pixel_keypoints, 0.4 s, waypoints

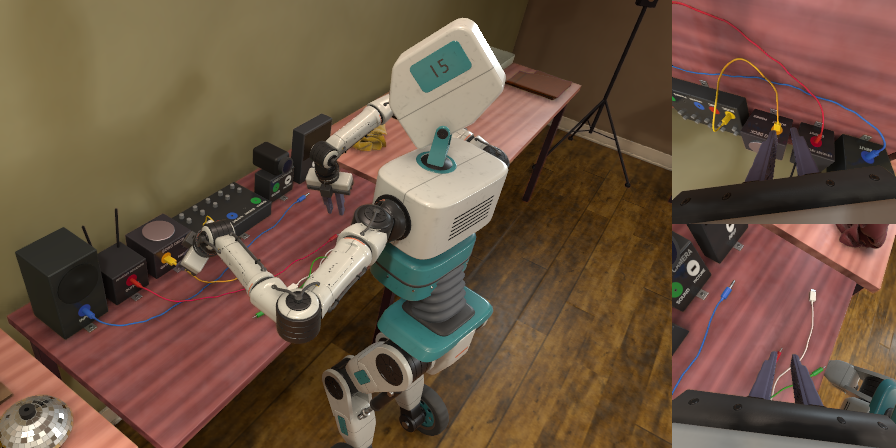R 0 -45 1771, 13 55 82, 95 16 -26, 26. L -394 95 1496, -50 27 82, -38 78 -49, 26. Base. Camera 1180, 11 -78 -61

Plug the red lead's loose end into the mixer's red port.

R490473520491494525504505519 L389520508375548514380525510 B500500500
